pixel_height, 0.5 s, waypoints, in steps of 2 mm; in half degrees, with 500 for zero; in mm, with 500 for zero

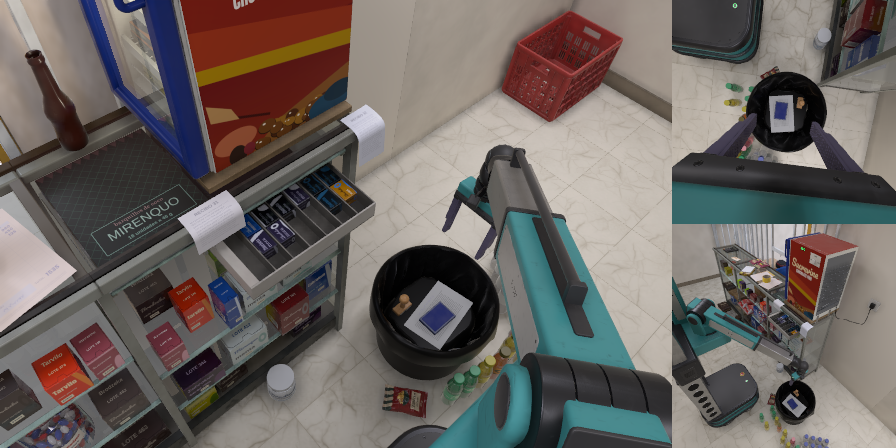R 362 1165 822, -13 98 -12, -66 0 75, 100. Camera 1786, 2 80 60, 100 -3 0

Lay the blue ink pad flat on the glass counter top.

R452266247
